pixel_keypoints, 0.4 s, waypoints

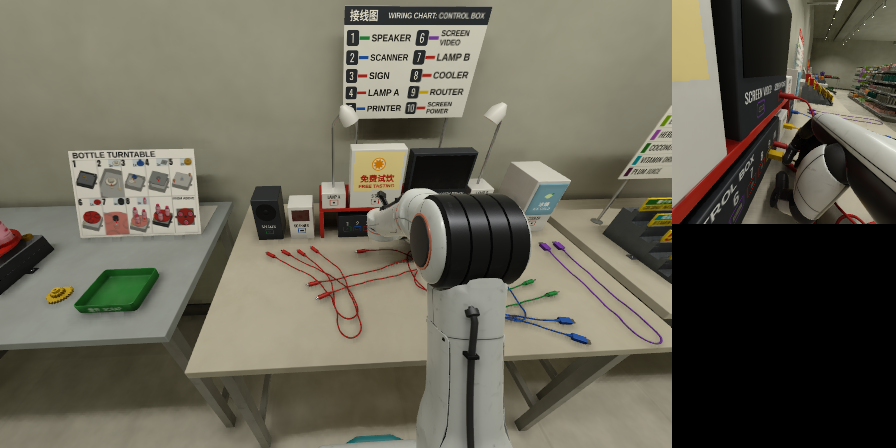R 304 40 930, 19 33 92, 97 -20 -13, 4, tips 25 48 155, 25 85 157, 9 62 106, -14 57 94, -31 55 85. Base. Head -3 37. Camera 622, 0 -80 -60

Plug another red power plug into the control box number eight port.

R589498480580515483590512482t500495500i500504500m500500500r500500500l500500500 B500500500
